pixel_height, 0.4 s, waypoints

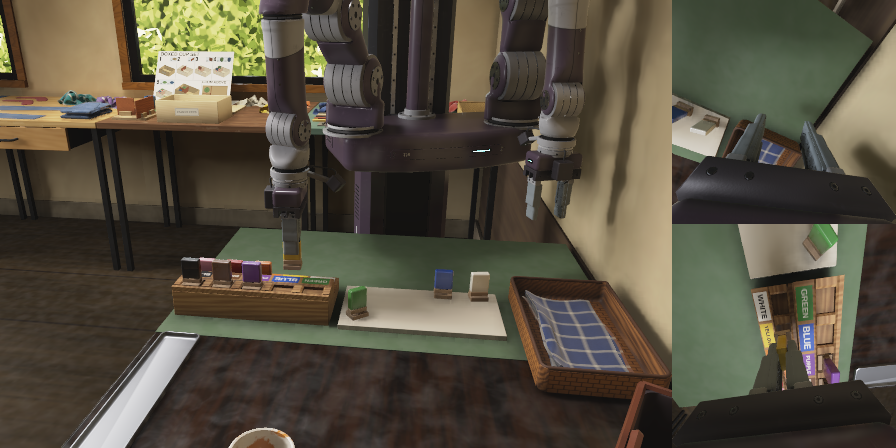R -83 414 963, 0 100 0, -8 0 -100, 12. L 424 379 1053, 0 100 0, 99 0 16, 50. Base. Camera 525, 0 36 93, 100 0 0

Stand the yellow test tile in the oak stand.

R290257086499507500496 L545211146 B500500500
